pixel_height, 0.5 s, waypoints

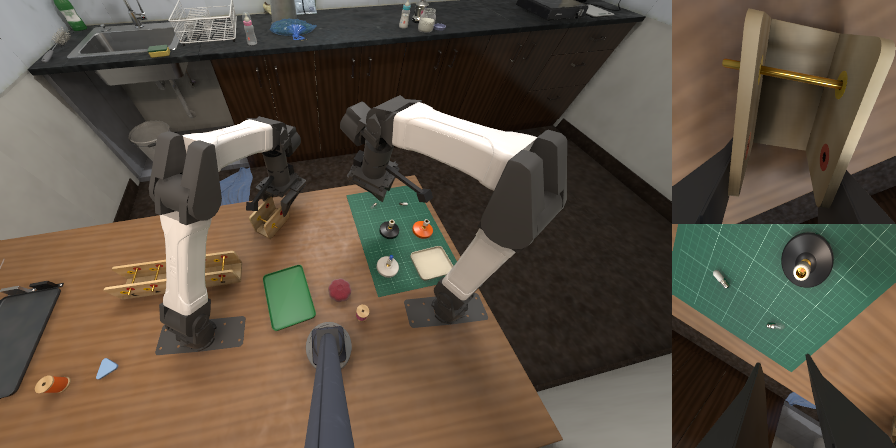R 130 491 440, 3 96 29, -52 26 -81, 34. L -184 595 468, -1 100 -1, -86 -1 51, 60. Camera 634, 0 82 57, 100 0 0

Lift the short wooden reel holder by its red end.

R378194149507483496500 L274205055499499500490
